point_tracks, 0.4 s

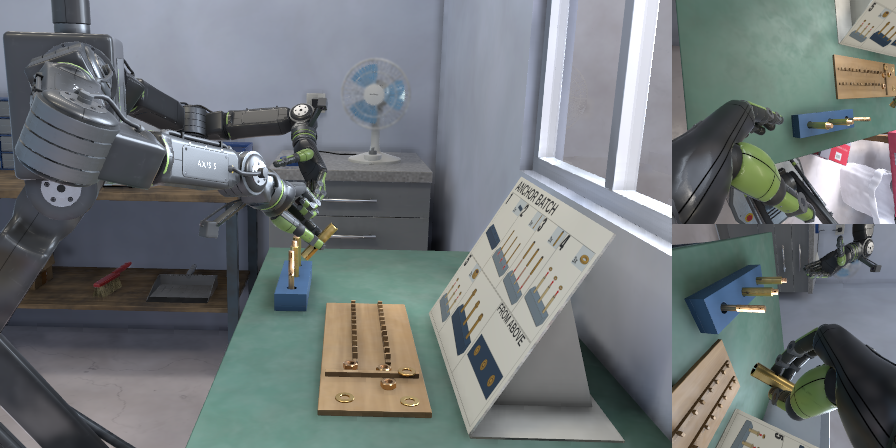R -34 28 1143, 70 63 33, -17 -31 94, 11, tips 15 32 124, 24 58 126, 7 59 125, -10 43 56, -22 42 51. L -92 -100 1535, -48 52 -71, -72 -69 -2, 96, tips 15 12 123, 21 -106 124, 4 -106 125, -13 -107 122, -28 -104 102. Base. Camera 441, 2 -97 -23
0: (264.7, 194.4, 1.103)
1: (316.9, 242.3, 1.128)
2: (314.3, 236.3, 1.158)
3: (0.015, 0.032, 0.124)
4: (0.024, 0.058, 0.126)
5: (0.007, 0.059, 0.125)
6: (-0.010, 0.043, 0.056)
7: (-0.022, 0.042, 0.051)
10: (320.7, 156.7, 1.620)
11: (277.2, 162.8, 1.534)
12: (313.5, 197.2, 1.536)
13: (0.015, 0.012, 0.123)
14: (0.021, -0.106, 0.124)
15: (0.004, -0.106, 0.125)
16: (-0.013, -0.107, 0.122)
17: (-0.028, -0.104, 0.102)
base: (0.000, 0.000, 0.000)

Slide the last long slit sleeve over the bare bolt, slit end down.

0: (243.7, 200.1, 1.136)
1: (305.4, 228.6, 1.169)
2: (303.0, 225.2, 1.187)
3: (0.018, 0.054, 0.116)
4: (0.022, 0.046, 0.121)
5: (0.005, 0.050, 0.120)
7: (-0.021, 0.042, 0.051)
